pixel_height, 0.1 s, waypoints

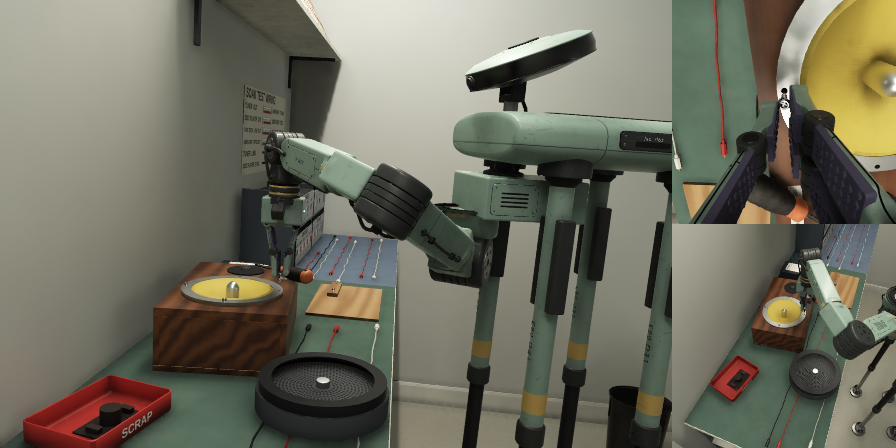R -96 278 1161, 1 100 -1, -100 1 8, 7. Base. Camera 462, 1 15 99, 100 -7 0

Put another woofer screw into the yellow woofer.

R280268179500501500498 B500500500
